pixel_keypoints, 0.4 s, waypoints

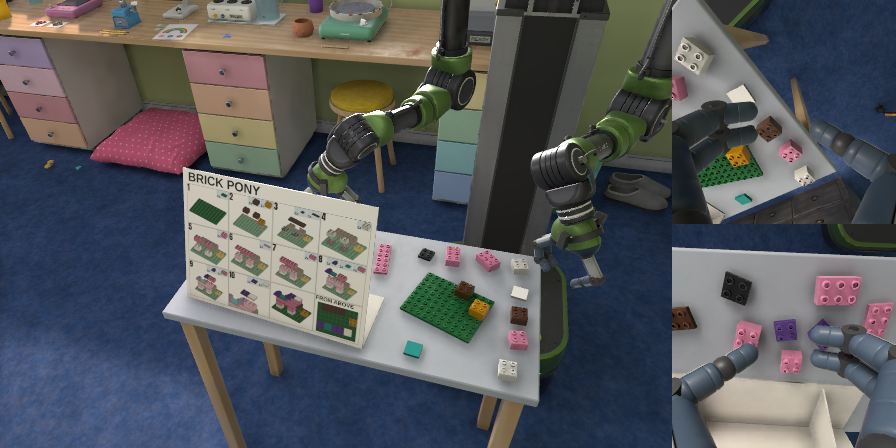R -13 -14 1207, 6 77 64, 98 7 -17, 43, tips 0 -30 130, 12 30 131, -12 30 131. L 447 106 1002, 5 76 65, 51 54 -67, 43, tips 0 30 129, 12 -30 131, -12 -30 131. Base. Camera 848, -5 -76 -65

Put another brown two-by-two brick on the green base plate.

R474422537467475544490489526t500500501i500500500m500499500 L710531504712605514682590494t500500501i500500500m500500500 B500500500
